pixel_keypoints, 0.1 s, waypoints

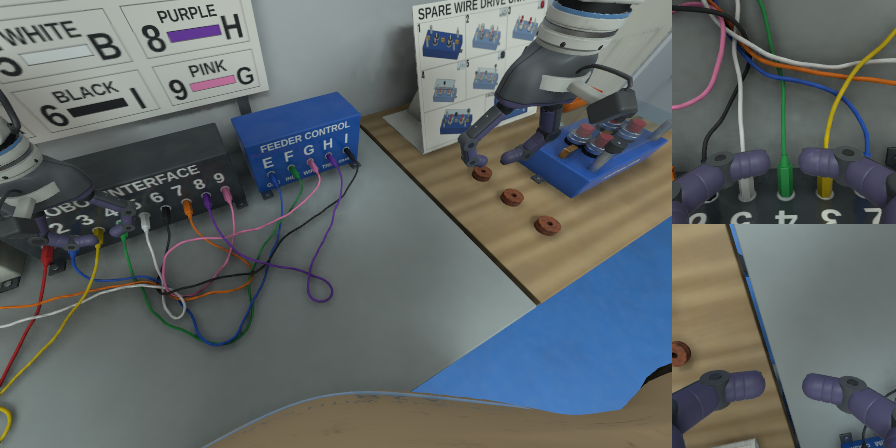R 221 -84 362, -1 60 80, -98 14 -11, 23, tips 0 -20 130, 0 19 131. L -360 24 403, 0 60 80, -89 37 -27, 17, tips 0 17 130, 0 -17 131. Base. Camera 414, 0 -60 -80

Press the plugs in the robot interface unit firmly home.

R709278497669409499638414499t500500500i500500500 L220439588271522569292510565t500500500i500500499 B500500500
